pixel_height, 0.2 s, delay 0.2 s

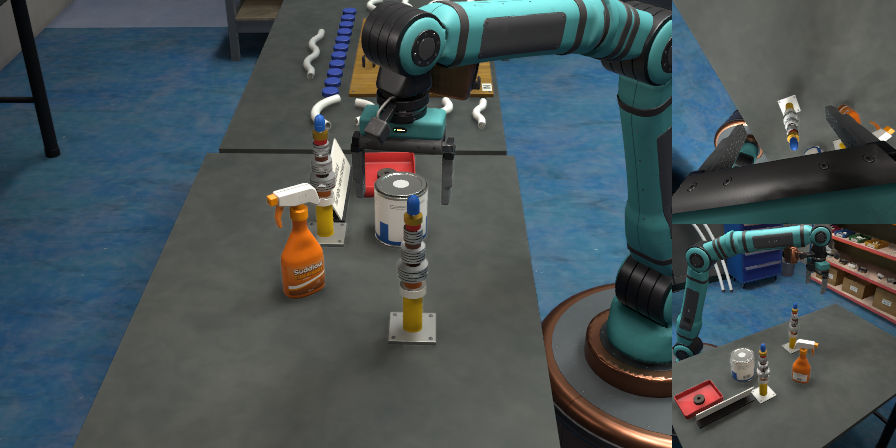R 69 641 1116, 0 100 0, -97 0 22, 110. Camera 967, -2 53 85, 100 4 0

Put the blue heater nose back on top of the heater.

done
